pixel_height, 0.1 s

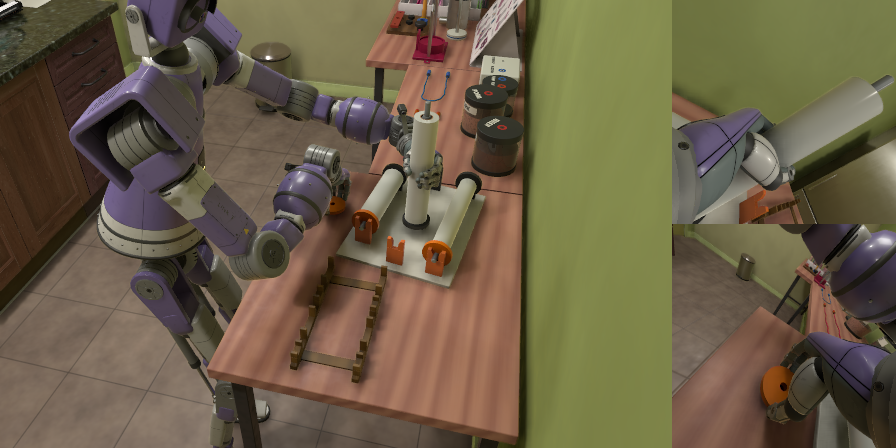R -17 930 1221, 0 100 0, 32 0 95, 57, tips 15 10 124, 22 82 125, 4 82 125, -13 76 122. L 177 760 1101, -45 -3 -89, -89 -2 45, 15, tips 16 -32 122, 21 -64 124, 4 -58 124, -12 -62 119. Base. Camera 954, 0 64 77, 100 1 0

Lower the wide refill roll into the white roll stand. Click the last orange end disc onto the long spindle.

R332188067500501500485t502534493i499478496m501489498r501496499 L414173194500500500486t504481494i499517495m500501500r500502499
